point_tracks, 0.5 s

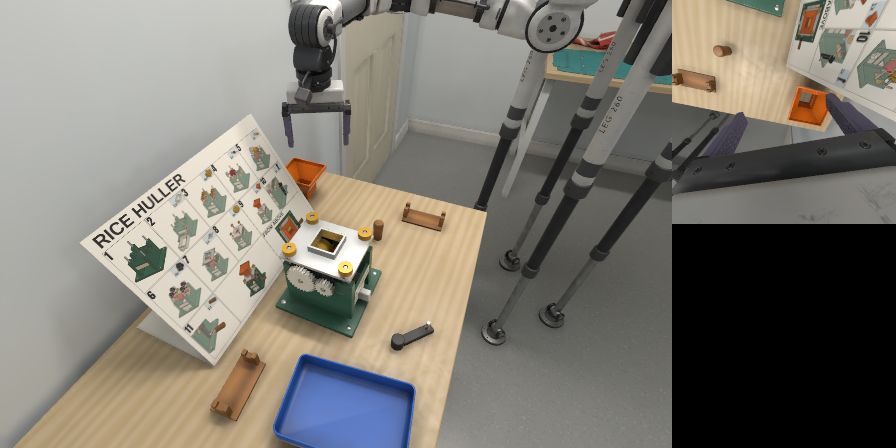R -39 -186 765, 2 72 69, -100 4 -1, 110. Base. Camera 614, -2 -72 -69
0: (313.8, 84.2, 0.682)
1: (346.8, 137.5, 0.765)
2: (287.8, 139.9, 0.764)
base: (0.000, 0.000, 0.000)

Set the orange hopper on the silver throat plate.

0: (291.5, 95.6, 0.774)
1: (320.8, 148.1, 0.837)
2: (274.3, 138.1, 0.877)
